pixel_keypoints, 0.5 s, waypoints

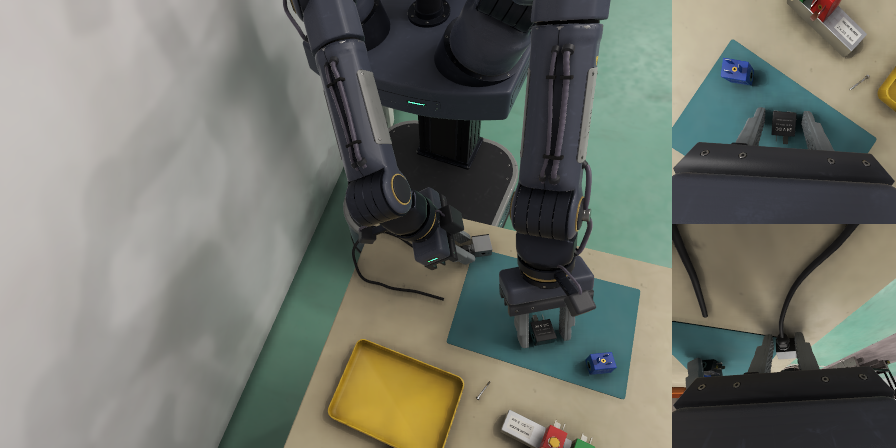R 208 38 844, 68 33 66, -6 -86 50, 28. L 304 160 756, 21 80 56, -98 20 8, 49. Camera 1648, -18 -48 -86

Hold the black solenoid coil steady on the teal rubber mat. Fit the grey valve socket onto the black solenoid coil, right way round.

R584497500626542508625525492 L707571499695664497715659501
